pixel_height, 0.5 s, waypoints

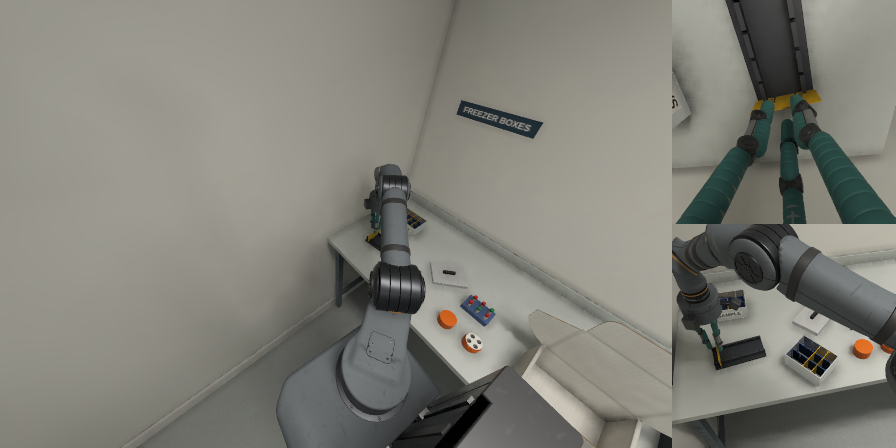R 194 782 755, 1 100 0, -27 0 -96, 24. Base. Camera 859, 0 71 71, 100 0 0

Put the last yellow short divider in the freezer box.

R375229061500500500476
